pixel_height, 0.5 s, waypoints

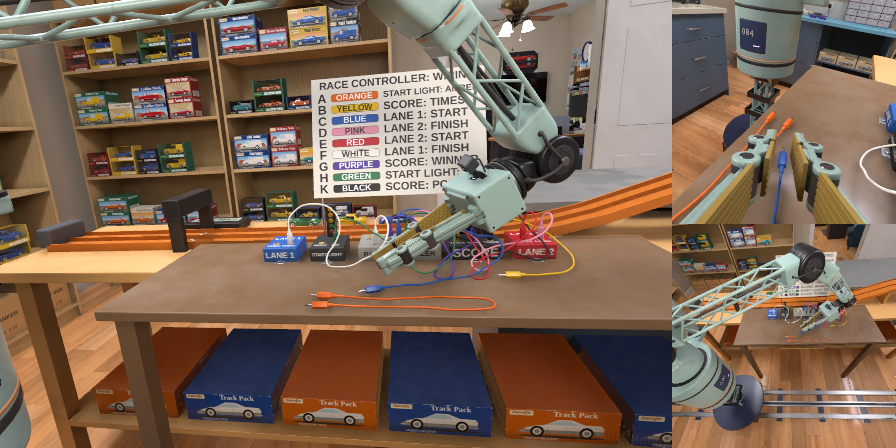R 78 240 667, -87 46 -18, -20 0 98, 20. Base. Camera 303, -2 25 97, 100 7 0

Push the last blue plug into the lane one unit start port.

R381276027500500498500 B500500500
